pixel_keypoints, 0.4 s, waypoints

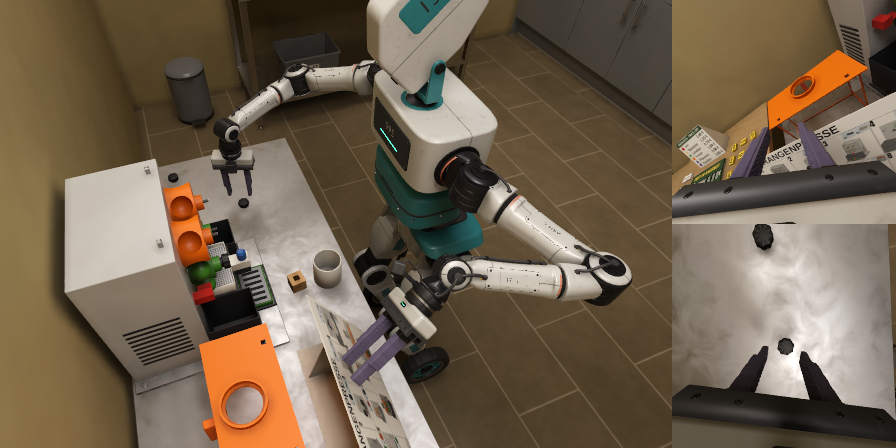R -330 -113 1584, 0 66 76, 100 1 0, 58. L 35 273 880, -71 71 4, -24 -29 92, 52. Base. Camera 1190, 0 -66 -75

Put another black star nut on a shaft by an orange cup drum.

R402429530396466528418467527 L562646500 B500500500
